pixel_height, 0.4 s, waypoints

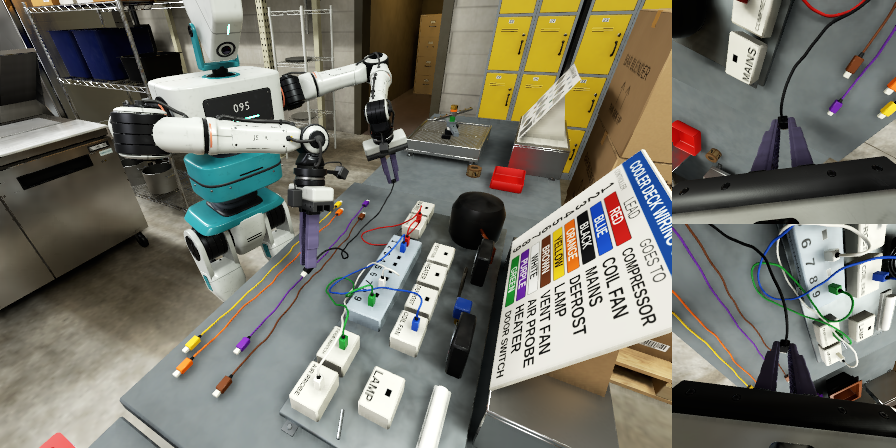R -75 458 546, -7 92 -39, 50 -31 -81, 15. L 178 482 1002, 27 92 27, -96 29 -5, 15. Base. Camera 599, -2 55 83, 100 3 0

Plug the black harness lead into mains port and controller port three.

R337229176513531459485 L402171158459469487485
